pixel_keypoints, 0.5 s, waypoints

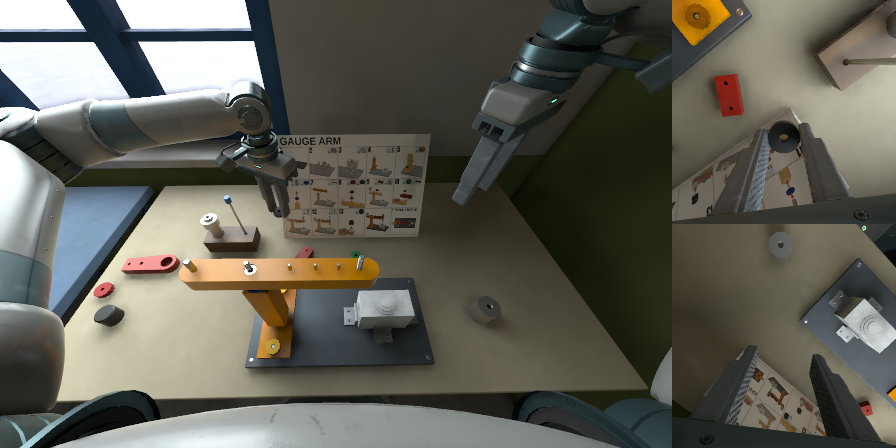R 240 -61 390, 0 64 77, -82 44 -37, 57. L -152 -39 596, 0 64 77, -89 -35 29, 33. Base. Head 0 50. Camera 565, 0 -64 -77

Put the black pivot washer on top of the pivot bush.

R678344500 L432422500435473498449481502 B449524499 E500500
